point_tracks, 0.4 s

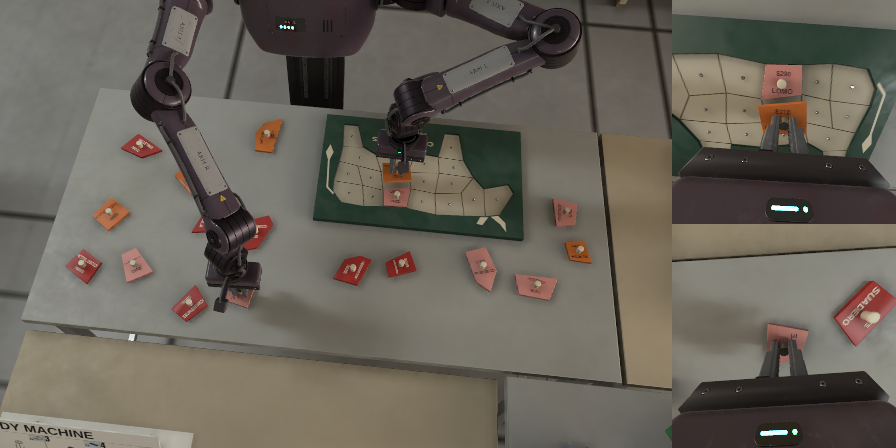R -218 151 1399, -1 45 89, -100 -7 2, 12. L 149 -135 1494, -1 45 89, -99 -13 5, 12. Base. Camera 1345, 1 -44 -90
0: (231.6, 269.4, 1.291)
1: (246.2, 289.9, 1.398)
2: (232.0, 289.0, 1.399)
10: (401.6, 139.2, 1.387)
11: (389.8, 166.6, 1.495)
12: (403.0, 168.2, 1.493)
base: (0.000, 0.000, 0.000)

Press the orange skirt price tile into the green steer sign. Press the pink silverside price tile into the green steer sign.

0: (231.4, 269.7, 1.292)
1: (243.4, 290.0, 1.399)
2: (234.5, 289.4, 1.400)
10: (403.5, 139.8, 1.388)
11: (394.2, 167.5, 1.496)
12: (402.6, 168.3, 1.495)
